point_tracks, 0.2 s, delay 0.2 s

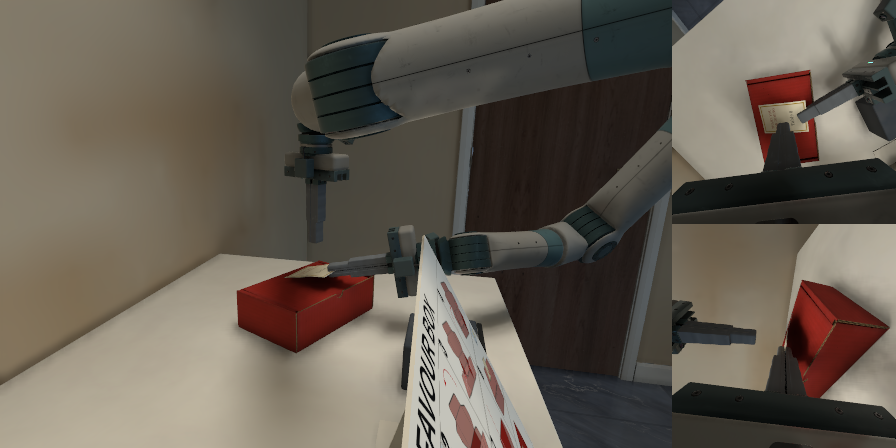R -2 91 845, -96 14 25, 19 97 18, 0. L -41 25 855, -2 97 23, 78 16 -60, 0. Base. Camera 393, 2 -97 -23
0: (393.5, 261.4, 0.816)
1: (332.9, 263.8, 0.844)
2: (334.8, 273.4, 0.847)
10: (315.0, 175.9, 0.827)
11: (318.5, 236.1, 0.849)
12: (311.1, 234.3, 0.861)
base: (0.000, 0.000, 0.000)

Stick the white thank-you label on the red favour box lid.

0: (395.0, 271.7, 0.817)
1: (334.5, 273.9, 0.845)
2: (336.4, 283.3, 0.848)
10: (314.6, 210.8, 0.843)
11: (318.0, 269.0, 0.865)
12: (310.7, 266.8, 0.877)
